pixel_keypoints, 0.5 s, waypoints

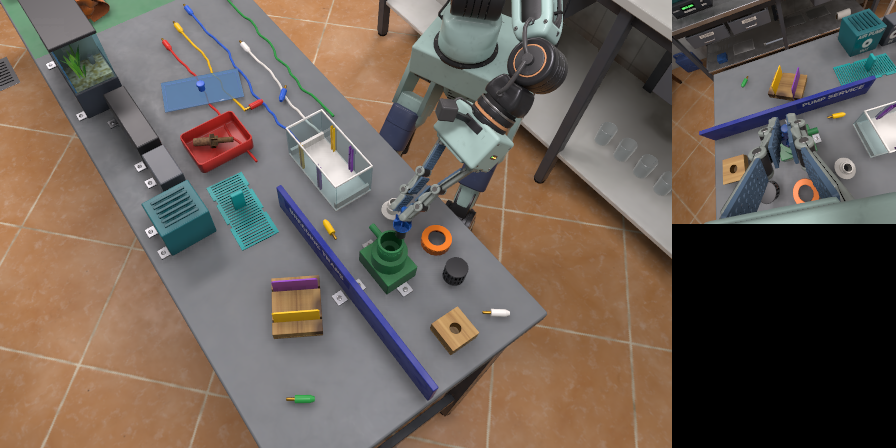R 115 -29 887, -59 67 45, -52 -74 43, 11. Base. Camera 963, -1 -50 -86

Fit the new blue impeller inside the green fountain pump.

R610408514564494515557480510
